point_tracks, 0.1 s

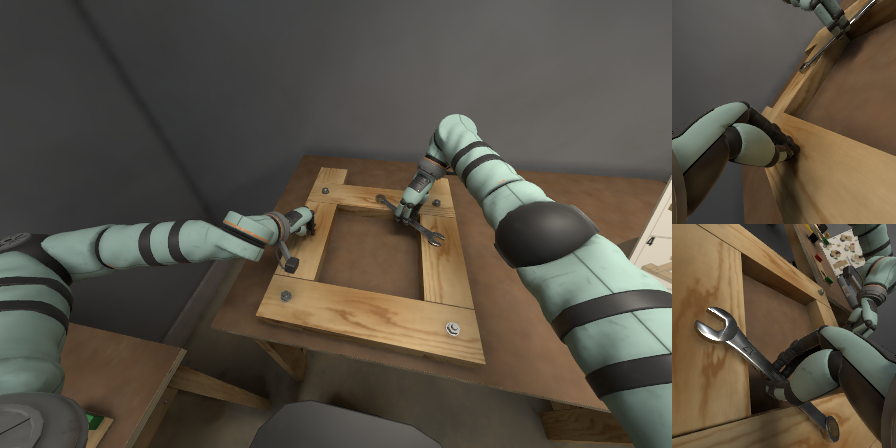R 183 -14 566, 3 67 74, -80 46 -38, 13, tips 13 26 104, 18 52 105, 3 52 105. L -64 20 545, 16 42 89, -49 82 -30, 0, tips 11 -43 103, 18 -41 105, 3 -43 105. Base. Camera 460, -3 -68 -74
0: (419.2, 178.4, 0.477)
1: (411.8, 214.5, 0.572)
2: (402.9, 220.3, 0.559)
3: (0.013, 0.026, 0.104)
4: (0.018, 0.052, 0.105)
5: (0.003, 0.052, 0.105)
10: (293.0, 207.4, 0.438)
11: (306.7, 234.6, 0.542)
12: (311.0, 227.7, 0.548)
13: (0.011, -0.043, 0.103)
14: (0.018, -0.041, 0.105)
15: (0.003, -0.043, 0.105)
base: (0.000, 0.000, 0.000)

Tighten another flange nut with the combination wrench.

0: (418.8, 176.9, 0.475)
1: (409.9, 214.5, 0.568)
2: (404.3, 218.1, 0.560)
3: (0.014, 0.040, 0.100)
4: (0.018, 0.042, 0.102)
5: (0.003, 0.048, 0.104)
10: (294.2, 210.7, 0.449)
11: (307.3, 237.5, 0.552)
12: (311.5, 230.8, 0.558)
13: (0.013, -0.041, 0.104)
14: (0.018, -0.039, 0.105)
15: (0.004, -0.041, 0.105)
